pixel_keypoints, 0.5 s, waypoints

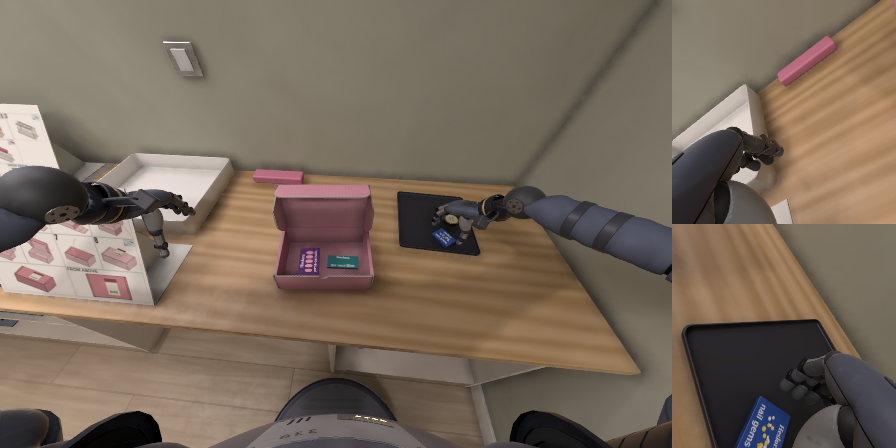R 342 21 687, 0 66 75, -51 -64 57, 76, tips 15 1 125, 21 92 125, 4 92 126, -12 93 122, -28 94 107. L -353 14 499, 0 66 75, 0 75 -66, 96, tips 15 12 123, 21 -106 124, 4 -106 125, -13 -107 121, -28 -105 102. Base. Head 0 49. Camera 1374, 0 -66 -75

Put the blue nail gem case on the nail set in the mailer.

R622477535618534532595503530t500500500i500501500m500501500r500500500l499499501 L307445500t500500500i500500500m500499499r500500500l500500500 B500500500
